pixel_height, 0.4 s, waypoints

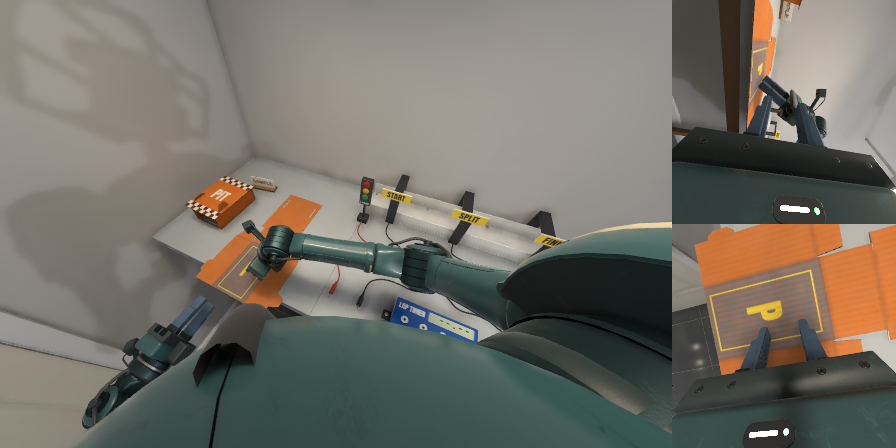R -218 571 337, -46 86 24, 44 -1 90, 40. L -313 528 203, 43 1 90, 1 -100 1, 33. Base. Camera 588, 0 75 66, 100 0 0

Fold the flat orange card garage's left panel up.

R260263025497500499508 L209304039 B500500500
